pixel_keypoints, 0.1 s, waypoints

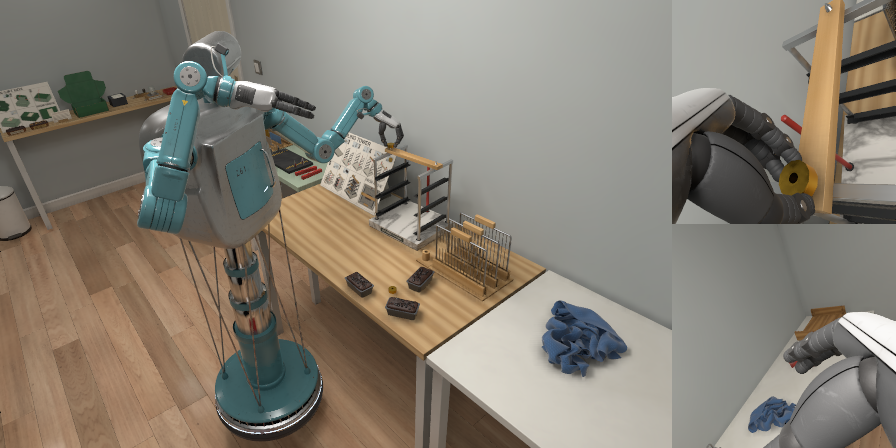R -97 -268 1063, 67 7 74, 68 33 -65, 96, tips 15 -12 123, 21 106 124, 4 106 125. L 222 -327 1912, 8 84 53, -98 -4 22, 22, tips 15 -28 124, 24 -67 125, 6 -64 124. Base. Camera 1871, -8 -85 -52

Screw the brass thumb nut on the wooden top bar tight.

R414302501441317500473329500 L553336501547381495559377505t501502500i500499500m500499500 B500500500
